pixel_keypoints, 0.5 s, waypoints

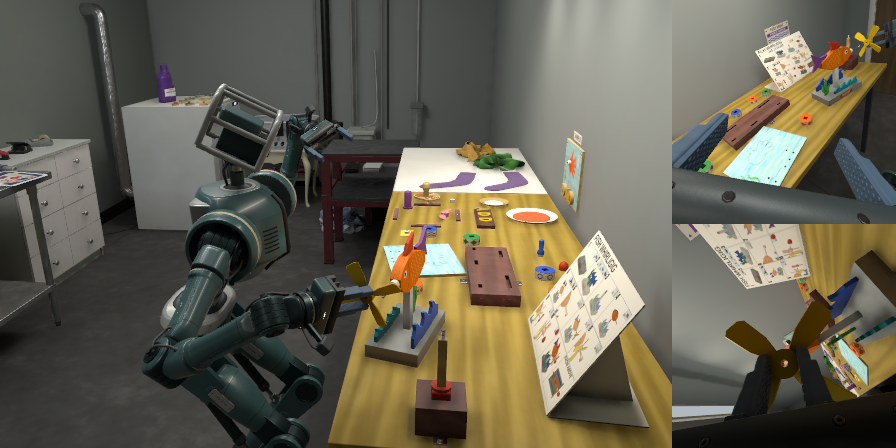R 56 149 1181, 84 -9 53, -24 82 51, 27. L -1 -241 1873, 59 49 -64, -77 57 -27, 110. Base. Camera 709, -3 -95 -32

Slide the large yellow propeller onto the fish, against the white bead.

R478624503531604509528615497 L478363500 B500500500
